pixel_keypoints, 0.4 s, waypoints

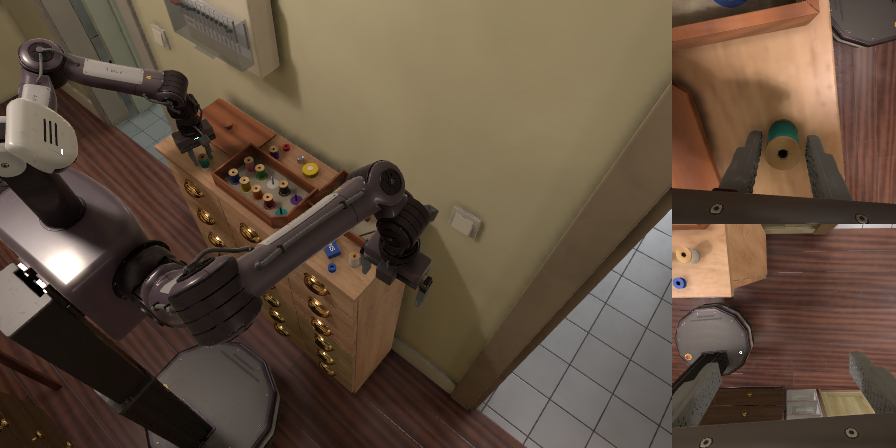R 110 115 897, 2 56 83, 81 48 -35, 110. L -413 -203 1429, 2 56 83, -83 47 -30, 37. Base. Camera 1087, -2 -56 -83

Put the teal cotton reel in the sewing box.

R561540500528561500584614500 L356359499360406501373397498 B500500500
